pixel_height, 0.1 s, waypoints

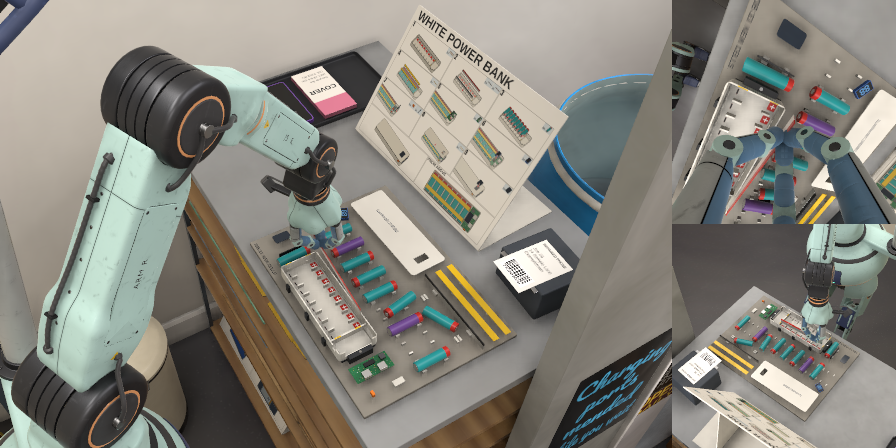R -30 975 834, 6 99 16, 87 -13 48, 0, tips 0 -9 146, 5 4 146, -6 4 145. Base. Camera 1062, 0 74 67, 100 0 0

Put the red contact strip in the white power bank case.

R318242088500500503500t500510494i487492491m512492491 B500500500
